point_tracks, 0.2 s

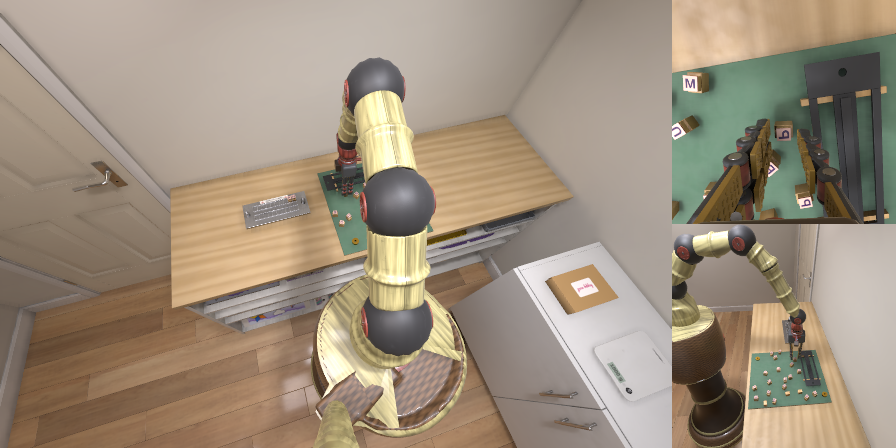R 41 -153 1172, 0 48 87, -16 -86 48, 28. Base. Camera 1016, 0 -48 -88
0: (345.8, 167.7, 1.067)
1: (345.8, 191.2, 1.161)
2: (343.7, 181.9, 1.184)
base: (0.000, 0.000, 0.000)

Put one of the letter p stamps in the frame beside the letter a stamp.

0: (345.5, 169.0, 1.073)
1: (345.8, 192.3, 1.166)
2: (343.7, 183.1, 1.190)
